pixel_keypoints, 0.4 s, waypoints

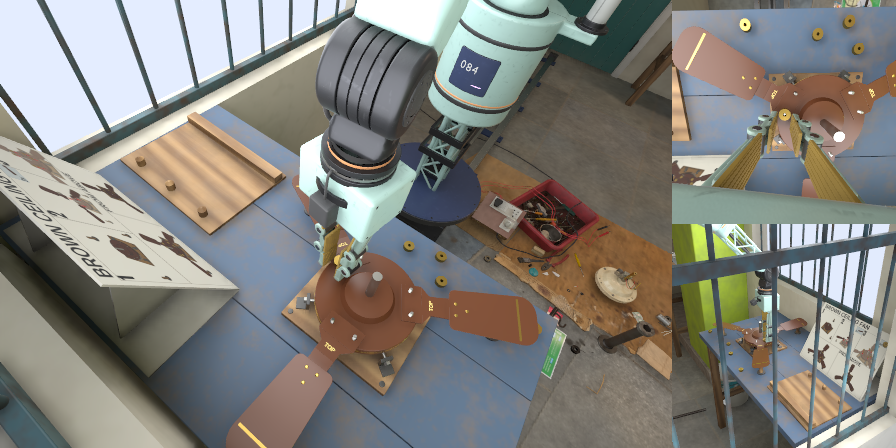R 0 63 593, -11 58 81, 69 63 -35, 26. Camera 610, 12 -58 -81

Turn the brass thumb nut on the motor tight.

R520476529500526523518551524
